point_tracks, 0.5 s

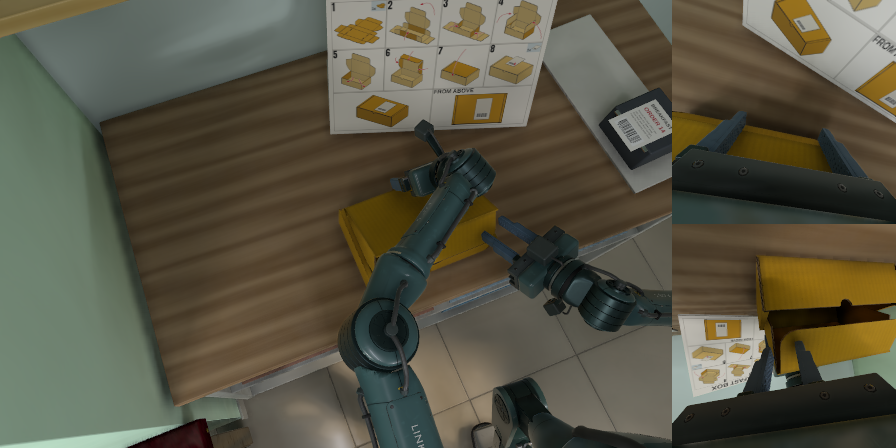R 278 12 888, -57 -52 64, -75 64 -16, 31. L 164 -97 984, -18 -10 98, 93 -35 14, 100. Base. Camera 1793, 0 -33 -94
0: (554.9, 269.9, 0.812)
1: (506.4, 220.6, 0.892)
2: (485.8, 239.6, 0.884)
10: (445.3, 172.5, 0.867)
11: (448.9, 161.9, 0.992)
12: (392.1, 183.2, 0.976)
base: (0.000, 0.000, 0.000)

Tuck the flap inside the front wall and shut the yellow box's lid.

0: (525.4, 288.8, 0.829)
1: (507.2, 223.6, 0.893)
2: (477.3, 235.8, 0.898)
10: (446.4, 176.2, 0.869)
11: (448.8, 162.5, 0.994)
12: (392.0, 183.4, 0.977)
